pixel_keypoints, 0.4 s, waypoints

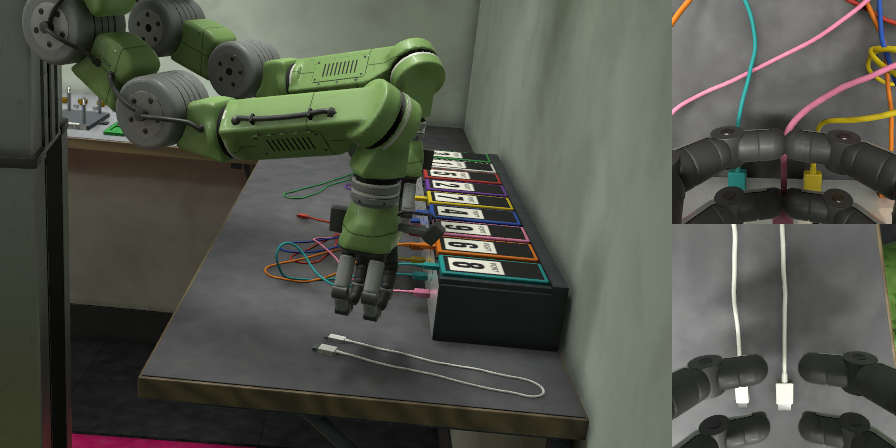R 35 113 1120, -8 94 32, -29 28 -91, 15, tips 18 -16 130, 18 16 131, -18 16 130, -18 -16 131. L 86 5 1394, -13 94 31, 5 -31 95, 0, tips 19 6 130, 18 -6 131, -18 -7 130, -18 8 130. Base. Camera 523, 8 -95 -31

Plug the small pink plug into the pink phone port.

R535498500531621502523639498t500499500i500500500m500501500r500500499 L574398500560502502560510498t500480483i500530473m500530474r500470474 B500500500
